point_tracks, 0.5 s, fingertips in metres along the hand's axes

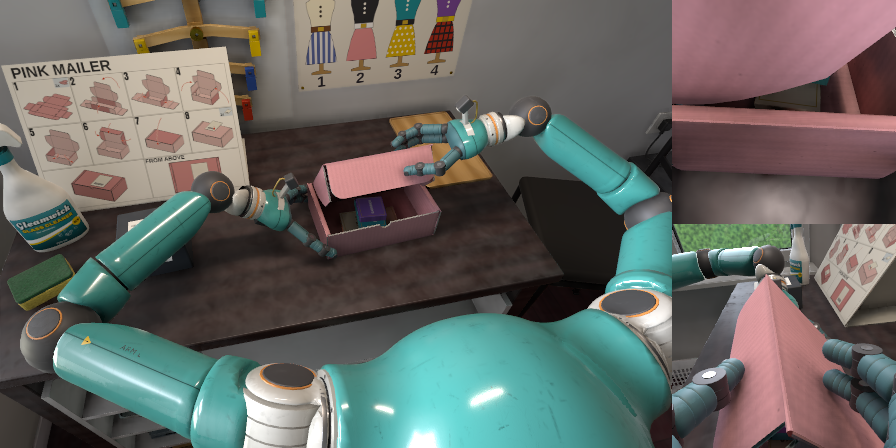R 131 -124 765, -95 31 7, -18 -71 68, 54, tips 0 -36 146, 12 34 147, -12 35 146. L -31 -3 843, 77 22 60, 29 72 -63, 126, tips 0 82 140, 12 -87 138, -12 -82 142. Base. Camera 662, 1 -66 -75
0: (467.5, 135.9, 0.757)
1: (411.1, 168.8, 0.740)
2: (399.4, 145.1, 0.790)
3 thumb: (0.000, -0.036, 0.146)
4 index: (0.012, 0.034, 0.147)
5 middle: (-0.012, 0.035, 0.146)
10: (269.5, 207.4, 0.771)
11: (329.9, 248.5, 0.797)
12: (311.2, 197.3, 0.889)
13 thumb: (0.000, 0.082, 0.140)
14 index: (0.012, -0.087, 0.138)
15 middle: (-0.012, -0.082, 0.142)
base: (0.000, 0.000, 0.000)

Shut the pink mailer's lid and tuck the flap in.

0: (463.9, 157.3, 0.778)
1: (409.4, 193.0, 0.770)
2: (397.2, 162.0, 0.801)
3 thumb: (0.000, -0.035, 0.145)
4 index: (0.012, 0.035, 0.146)
5 middle: (-0.012, 0.034, 0.146)
10: (269.7, 207.5, 0.772)
11: (329.9, 248.8, 0.797)
12: (311.4, 197.7, 0.890)
13 thumb: (0.000, 0.061, 0.147)
14 index: (0.012, -0.081, 0.141)
15 middle: (-0.012, -0.048, 0.151)
